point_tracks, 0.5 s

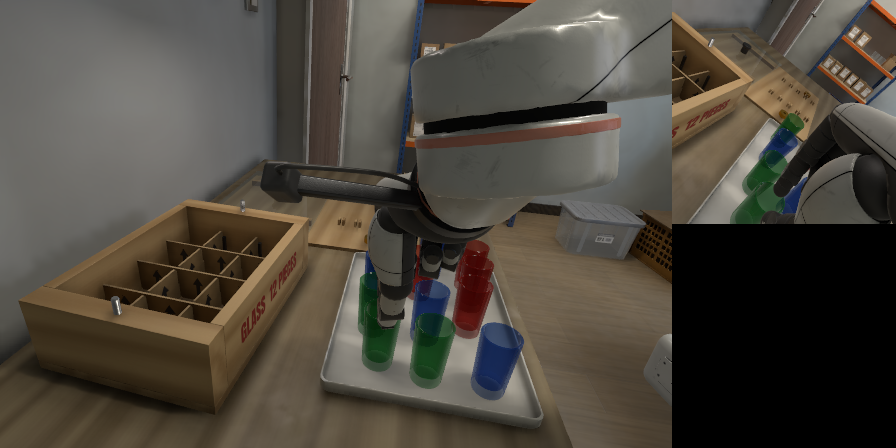R 58 82 446, -5 82 57, 9 -57 82, 8, tips 21 44 177, 22 85 178, 9 62 106, -14 57 94, -30 56 84. Base. Camera 376, 6 -90 -42
0: (402.9, 206.2, 0.377)
1: (386.9, 305.6, 0.434)
2: (386.4, 287.7, 0.457)
3: (0.021, 0.044, 0.177)
4: (0.022, 0.085, 0.178)
5: (0.009, 0.062, 0.106)
6: (-0.014, 0.057, 0.094)
7: (-0.030, 0.056, 0.084)
base: (0.000, 0.000, 0.000)

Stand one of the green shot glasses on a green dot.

0: (402.1, 205.7, 0.377)
1: (386.3, 302.5, 0.438)
2: (386.0, 289.7, 0.454)
3: (0.022, 0.051, 0.176)
4: (0.023, 0.080, 0.178)
5: (0.008, 0.062, 0.106)
6: (-0.015, 0.057, 0.093)
7: (-0.030, 0.055, 0.084)
